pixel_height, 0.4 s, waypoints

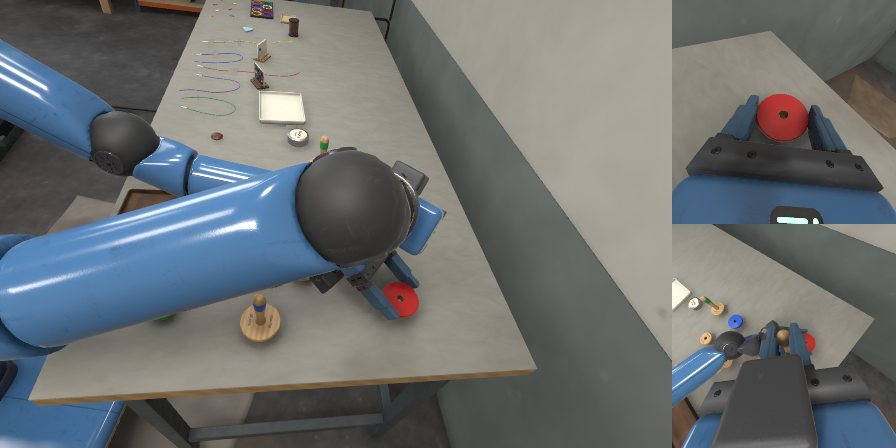R 134 299 301, 46 62 64, 81 0 -58, 18. L 193 529 309, 72 47 -51, -58 0 -82, 69. Camera 558, 11 74 66, 99 -14 0

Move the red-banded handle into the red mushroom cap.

R406209259500500500482 L398294037500500500490
